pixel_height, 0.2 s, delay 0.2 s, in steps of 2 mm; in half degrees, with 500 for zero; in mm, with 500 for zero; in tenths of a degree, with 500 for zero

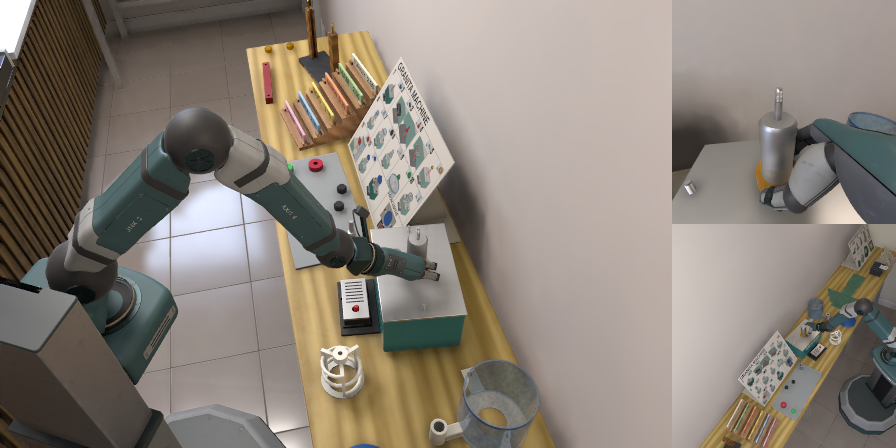R 113 1007 791, 28 79 54, 89 -1 -45, 50, tips 16 15 125, 24 79 125, 7 80 124. Base. Camera 1954, -4 74 67, 100 6 0

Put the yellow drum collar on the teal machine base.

R414265473500500501513t500490500i500509500m500509501 B500500500
